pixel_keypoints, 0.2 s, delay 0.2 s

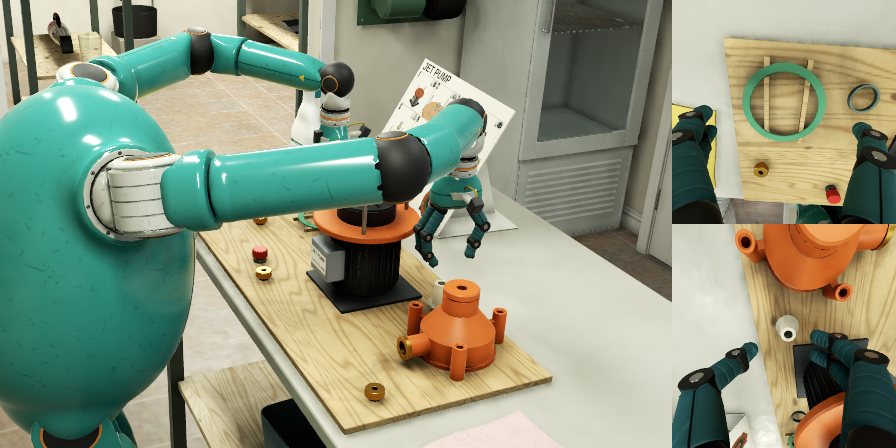R 193 49 1561, -4 91 41, -93 11 -35, 57, tips 0 -38 145, 12 36 146, -12 37 146. L -10 -71 1908, -5 90 43, 43 41 -81, 126, tips 0 84 140, 12 -83 141, -12 -82 142. Base. Camera 813, 4 -91 -42

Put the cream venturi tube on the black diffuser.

R616465508627557507591566509t500505500i500496500m500496500 L497366500t500499500i500500500m500500500
